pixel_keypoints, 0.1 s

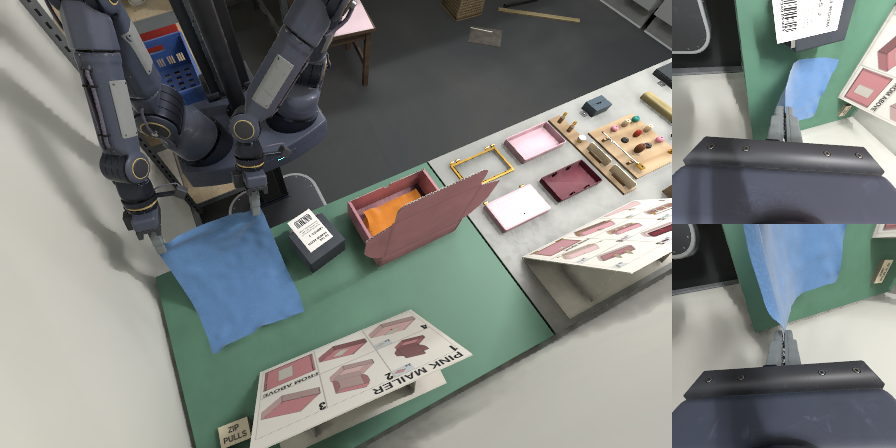R -429 58 840, 1 79 61, 39 56 -73, 2. L -207 -37 879, -5 82 57, 41 54 -73, 2. Base. Camera 1754, -3 -45 -89

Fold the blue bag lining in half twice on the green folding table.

R299464452318520464318531458 L412402455417468467415464461 B500500500
